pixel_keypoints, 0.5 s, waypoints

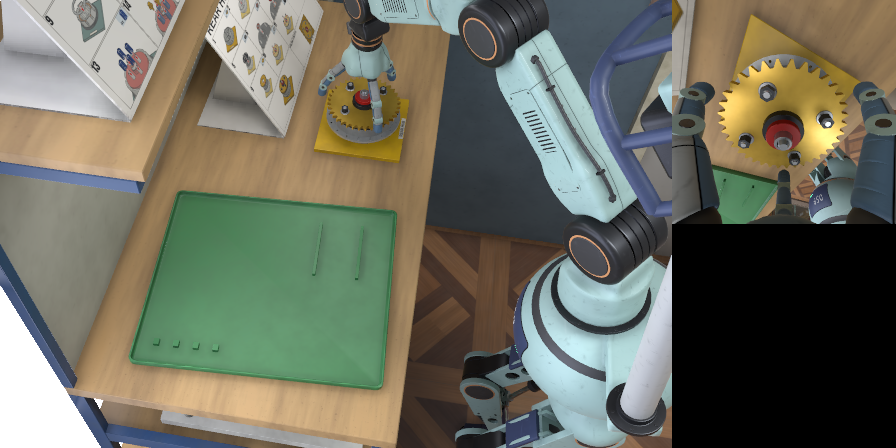R 58 -260 1646, -1 60 80, 98 18 -13, 142, tips 0 -88 143, 76 44 143, -76 44 143. Base. Camera 1255, 1 -59 -81

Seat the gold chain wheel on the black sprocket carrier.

R525169459i500500500m500500500 B500500500
